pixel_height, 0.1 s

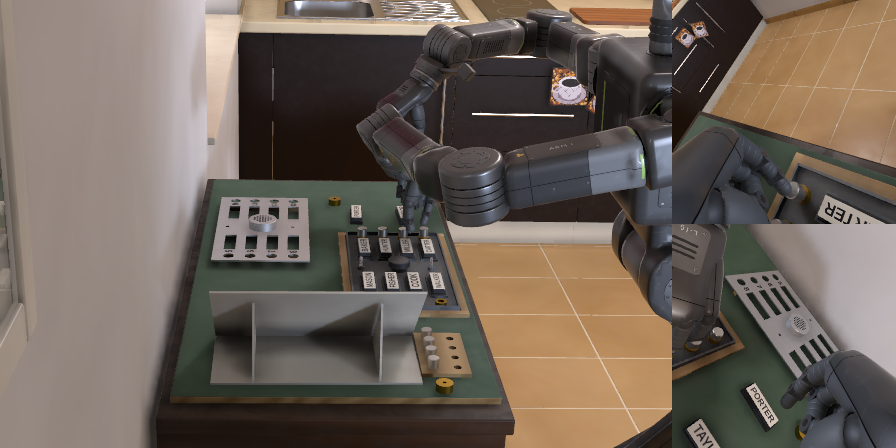R 139 661 2064, 0 100 0, -89 0 -45, 35, tips 15 12 125, 15 81 126, 6 44 74, -10 40 66, -21 39 59. L 167 741 1899, 0 100 0, -57 0 -82, 16, tips 15 -25 125, 16 -69 125, 6 -43 74, -10 -41 66, -21 -40 59. Base. Camera 804, 1 37 93, 100 -3 0

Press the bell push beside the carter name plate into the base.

R398150144500500500500t500499500i500500500m500500500r500500500l500500500 L416226052500500500501t500500500i500500500m500500500r500500500l500500500 B500500500
